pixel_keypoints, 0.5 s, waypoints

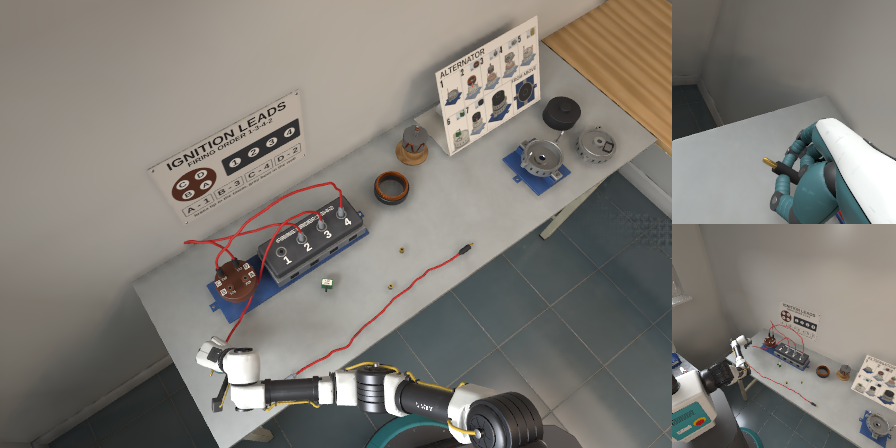R -320 377 1293, -3 41 91, -92 -38 14, 0, tips 18 35 105, 19 56 107, 6 45 63, -10 42 56, -22 42 51. Base. Camera 1374, -1 -43 -90

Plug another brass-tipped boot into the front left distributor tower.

R380668485391644495387642492t502516491i503486491m500500500r500500500l500500500
